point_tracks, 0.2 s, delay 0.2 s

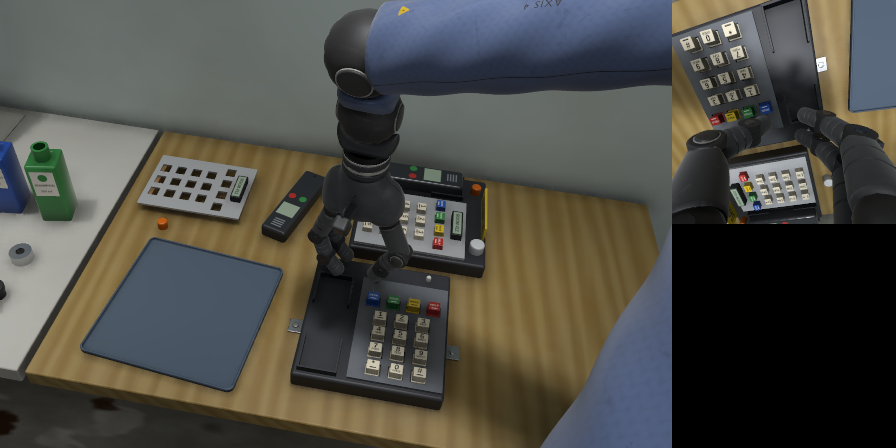R 33 57 948, -3 72 70, -89 -33 31, 31, tips 0 -27 176, 15 27 178, -15 26 178. Base. Camera 806, 6 -70 -71
0: (362.2, 200.9, 0.864)
1: (373.7, 268.6, 0.940)
2: (341.8, 256.1, 0.956)
3: (0.000, -0.027, 0.176)
4: (0.015, 0.027, 0.178)
5: (-0.015, 0.026, 0.178)
base: (0.000, 0.000, 0.000)

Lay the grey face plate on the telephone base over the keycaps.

0: (359.9, 199.4, 0.867)
1: (369.7, 265.0, 0.946)
2: (336.8, 254.7, 0.957)
